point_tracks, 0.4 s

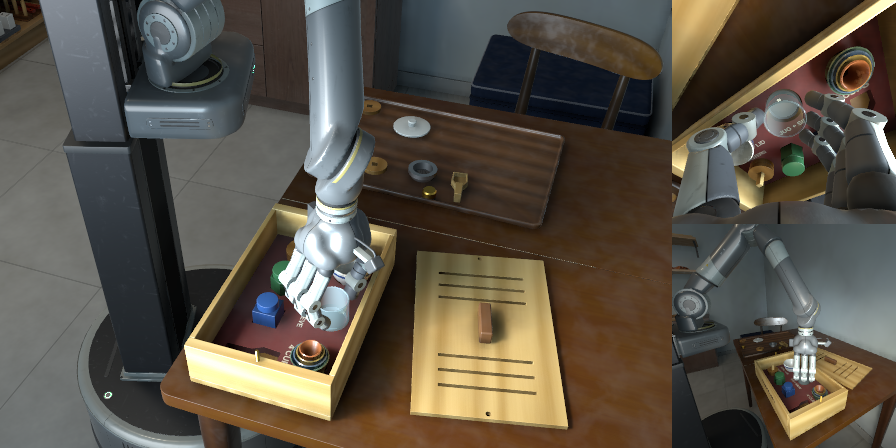R -7 118 1204, -4 78 63, -81 34 -47, 54, tips 0 -39 177, 30 35 178, 0 39 179, -30 35 178. Base. Camera 936, 1 -77 -64
0: (333.8, 239.6, 1.129)
1: (349.6, 287.8, 1.222)
2: (311.7, 305.7, 1.187)
3: (0.000, -0.039, 0.177)
4: (0.030, 0.035, 0.178)
5: (0.000, 0.039, 0.179)
6: (-0.030, 0.035, 0.178)
base: (0.000, 0.000, 0.000)

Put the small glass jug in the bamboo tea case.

0: (333.7, 241.7, 1.132)
1: (350.6, 289.2, 1.226)
2: (310.7, 308.1, 1.188)
3: (0.000, -0.042, 0.177)
4: (0.030, 0.038, 0.178)
5: (0.000, 0.041, 0.178)
6: (-0.030, 0.038, 0.178)
